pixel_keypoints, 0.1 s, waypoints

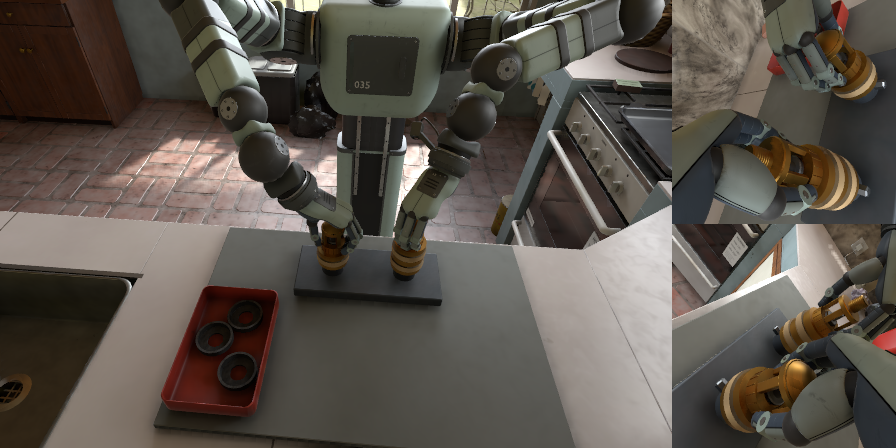R -6 28 705, -2 73 69, 100 2 0, 35, tips 11 16 104, 18 64 105, 3 63 105, -11 60 102. L 126 14 681, -1 72 69, 64 -53 56, 34, tips 13 -18 104, 17 -65 105, 3 -64 105, -10 -59 102. Base. Camera 610, 1 -73 -69

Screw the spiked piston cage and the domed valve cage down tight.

R496440501488513515504530488t504517496i500490498m500495499r500498500 L587423501587509482564513519t501488497i500508499m500505499r500500500 B501500500
